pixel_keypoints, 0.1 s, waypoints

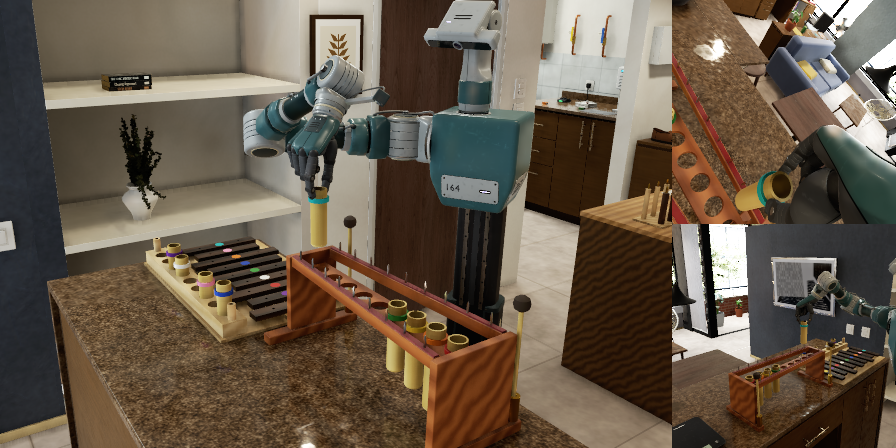R -34 -65 1226, 0 95 32, -53 27 -80, 16, tips 15 25 124, 15 66 125, 6 45 63, -10 42 56, -22 42 51. Base. Camera 663, 1 -95 -32

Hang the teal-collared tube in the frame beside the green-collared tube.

R498357477500452473495456482t501512497i502488497m500500500r500499501l501499501 B500500500
